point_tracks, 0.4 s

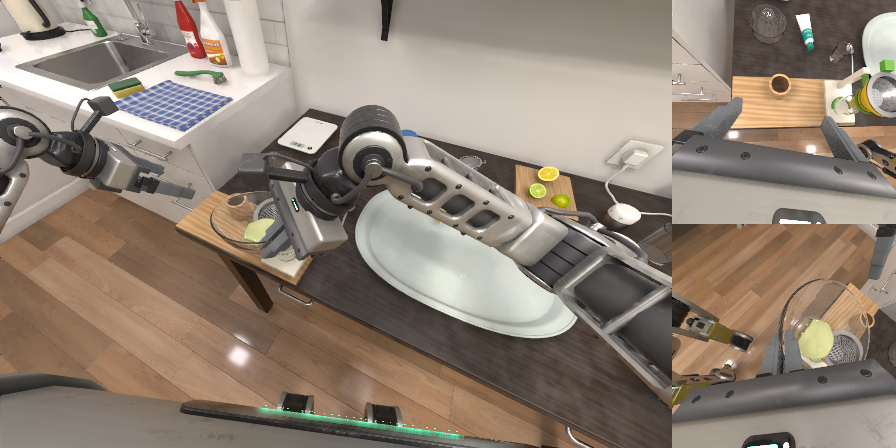R -98 34 355, -63 53 57, -41 -85 33, 5. L -342 -90 502, 37 12 92, 79 49 -38, 110. Base. Head 6 52. Camera 566, 0 -61 -79
0: (316.6, 198.2, 0.287)
1: (271.0, 253.6, 0.351)
2: (265.6, 238.6, 0.359)
10: (96.2, 158.3, 0.391)
11: (187.6, 193.2, 0.477)
12: (154.4, 166.9, 0.526)
base: (0.000, 0.000, 0.000)
head: (0.106, 0.909)

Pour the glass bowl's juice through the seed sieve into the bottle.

0: (302.6, 194.9, 0.309)
1: (255.1, 253.2, 0.356)
2: (250.7, 242.0, 0.364)
10: (96.1, 158.3, 0.391)
11: (187.6, 193.3, 0.477)
12: (154.4, 166.9, 0.526)
